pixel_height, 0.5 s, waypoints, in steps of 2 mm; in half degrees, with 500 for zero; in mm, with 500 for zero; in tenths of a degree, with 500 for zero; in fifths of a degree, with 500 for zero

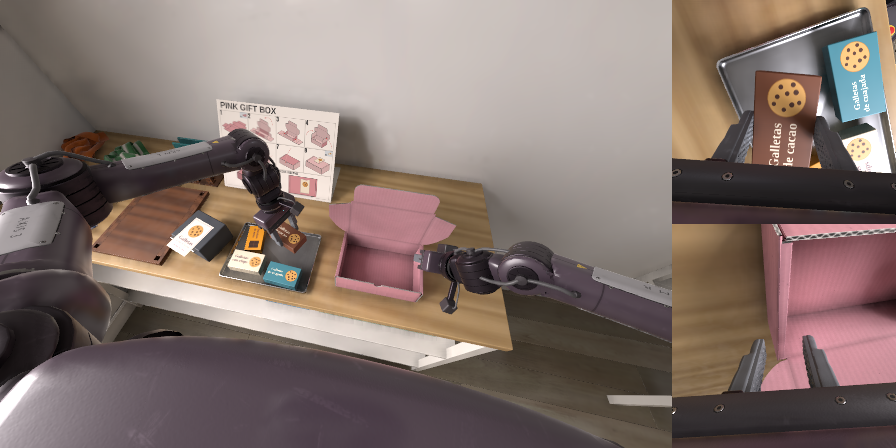R 244 600 300, -12 84 54, -98 -20 9, 36. L -144 604 385, 14 99 -10, -58 0 -81, 56. Base. Head 12 55. Camera 1554, 0 82 57, 100 0 0

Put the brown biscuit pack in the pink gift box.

R436257492480508531500 L297239480500458500494
